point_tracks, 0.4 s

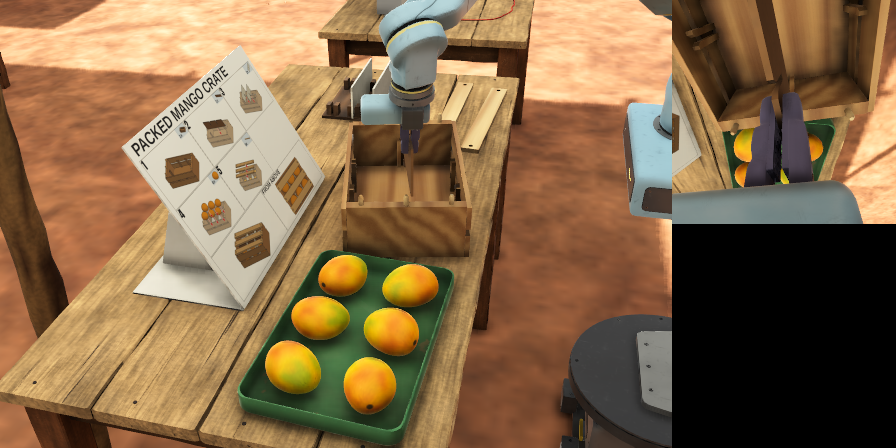R 120 -128 1174, 5 73 68, 100 -2 -5, 3. Camera 708, -4 -84 -54
0: (411.0, 79.2, 1.093)
1: (402.5, 143.9, 1.175)
2: (416.6, 143.6, 1.174)

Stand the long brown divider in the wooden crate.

0: (408.1, 78.4, 1.080)
1: (400.0, 132.3, 1.180)
2: (412.4, 132.1, 1.179)
